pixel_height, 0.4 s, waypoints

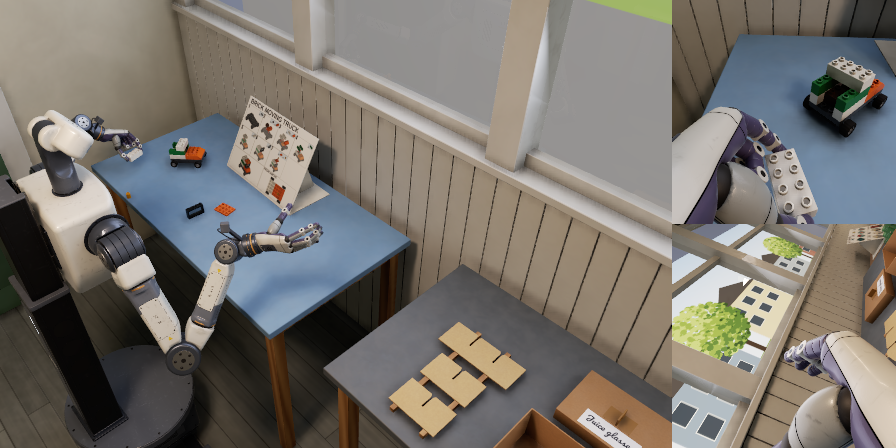R -107 1043 1261, 70 -36 62, 66 -1 -75, 96, tips 15 -12 123, 21 106 124, 4 106 125, -13 107 122, -28 104 102. L -826 1338 2028, 52 80 -29, -48 0 -87, 39, tips 15 -9 124, 16 -83 126, 6 -44 68, -9 -40 61, -21 -40 55. Base. Camera 1410, -1 65 76, 100 2 0

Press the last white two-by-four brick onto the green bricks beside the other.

R301216366 L153139115500472500485t501485499i501515499m500500496r500500496l500499497 B500500500
